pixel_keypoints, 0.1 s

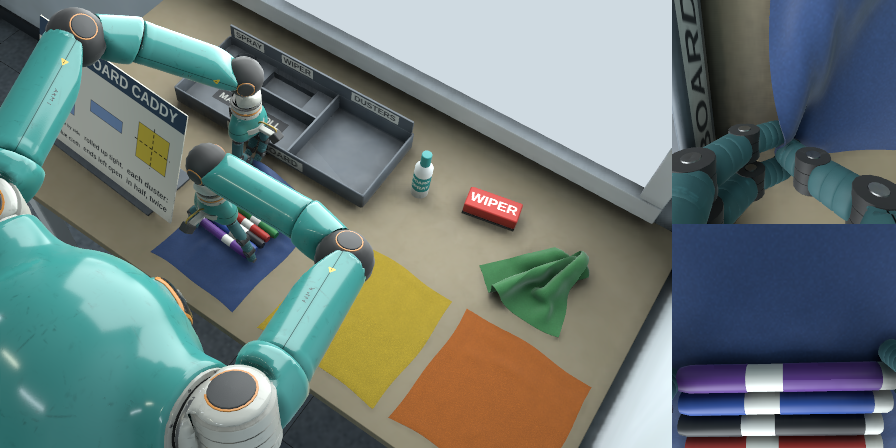R -222 23 1444, -2 53 85, -80 -52 31, 126, tips 0 -73 146, 12 66 148, -12 76 146. L -179 -138 1534, -5 56 83, -60 64 -47, 0, tips 0 3 145, 12 -5 148, -12 -1 146. Base. Camera 1264, 3 -53 -85

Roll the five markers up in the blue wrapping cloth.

R379466500412543502363491499t500502501i500501500m500495502 Lt500474484i500523487m500519489 B500500500
